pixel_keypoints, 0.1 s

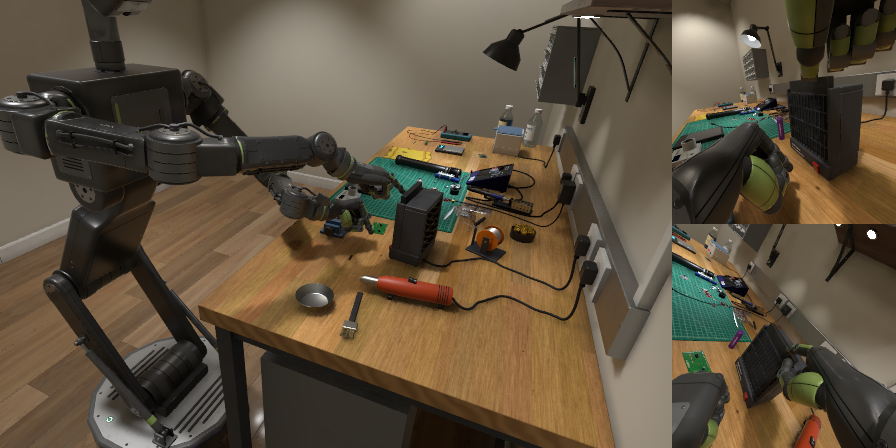R 104 -47 991, 25 81 53, 93 -36 11, 0, tips 33 78 95, 30 121 116, 6 40 64, -10 37 59, -22 37 54. L 91 19 1092, 65 73 23, -61 67 -42, 0, tips 21 -44 80, 17 -47 124, 6 -44 75, -10 -40 67, -22 -39 60. Camera 575, 4 -88 -47

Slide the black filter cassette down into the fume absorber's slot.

R531411504536477502543474503t500500500i497477508m500500500r500500501l500500500 L504460500530512500534505500t500500500i500500500m500500500r500500501l500500500
